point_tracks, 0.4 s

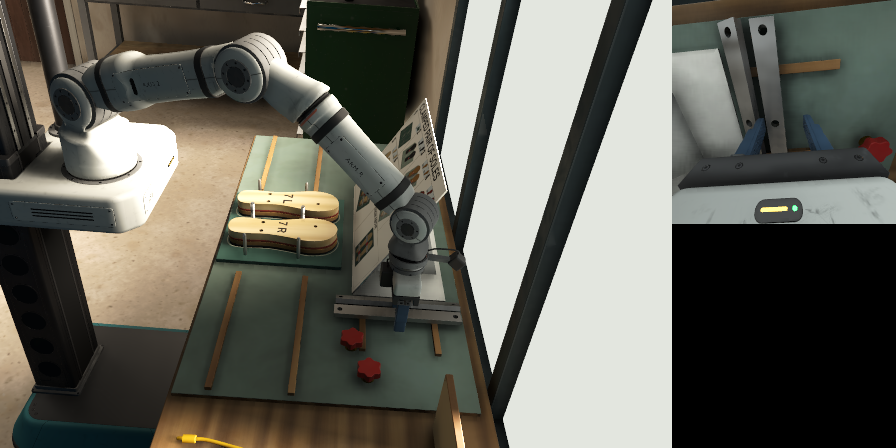R 120 172 1116, -6 81 58, -4 58 -82, 54. Base. Camera 811, 6 -82 -57
0: (405.8, 264.2, 1.047)
1: (396.8, 299.3, 1.147)
2: (398.8, 326.5, 1.086)
base: (0.000, 0.000, 0.000)

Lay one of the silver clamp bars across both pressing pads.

0: (405.6, 268.5, 1.047)
1: (396.6, 303.2, 1.147)
2: (398.5, 330.6, 1.086)
